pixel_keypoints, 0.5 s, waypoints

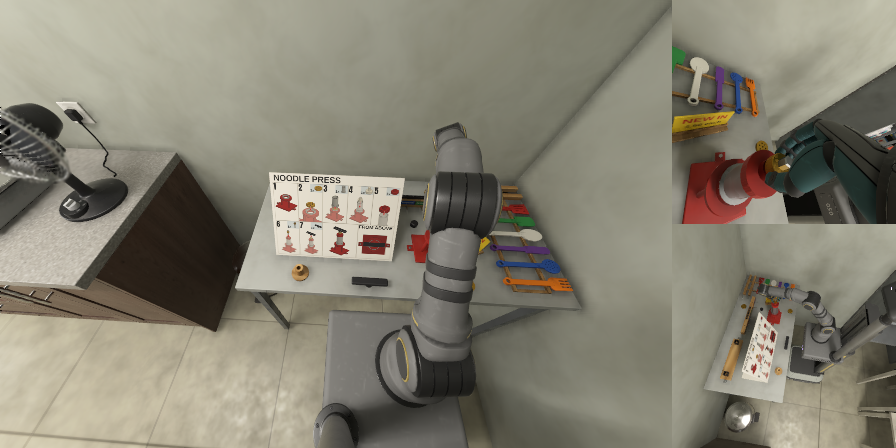R 355 -38 658, 0 59 81, 64 62 -45, 21, tips 12 22 104, 18 55 105, 4 55 105. Base. Head 3 54. Camera 737, 0 -59 -81

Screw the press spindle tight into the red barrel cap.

R640434500616474497622483503t503518494i499486495m500492497 E499500
